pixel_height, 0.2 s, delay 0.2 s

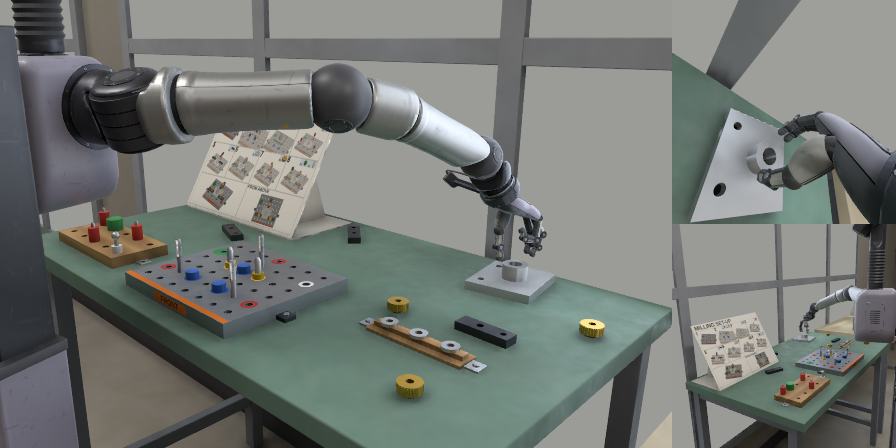R 315 357 1050, 0 100 0, 92 0 39, 52, tips 12 7 104, 20 72 105, 5 72 105, -9 34 55. Base. Camera 421, 0 28 96, 100 0 0

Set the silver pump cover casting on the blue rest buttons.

R516254058500501500501t500500500i500500500m500499500r500500500 B500500500
